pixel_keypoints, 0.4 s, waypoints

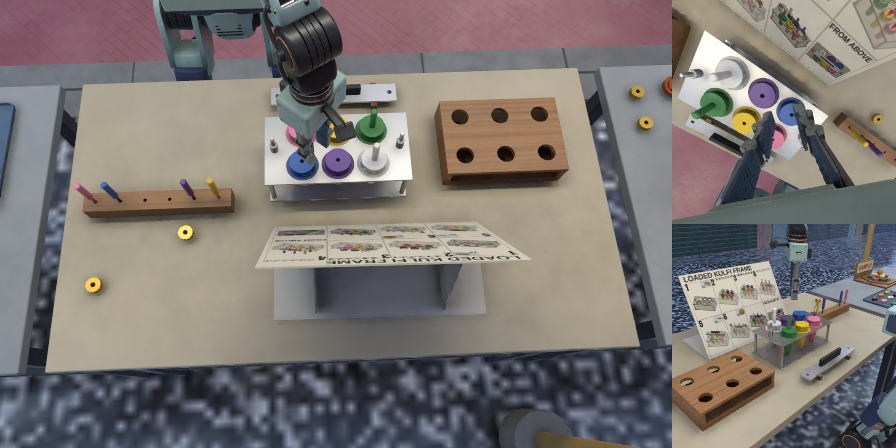R -36 -138 910, -1 32 95, -61 75 -26, 31. Base. Camera 1022, 1 -32 -95

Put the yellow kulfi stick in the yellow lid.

R387363531409396527392426527 B500500500
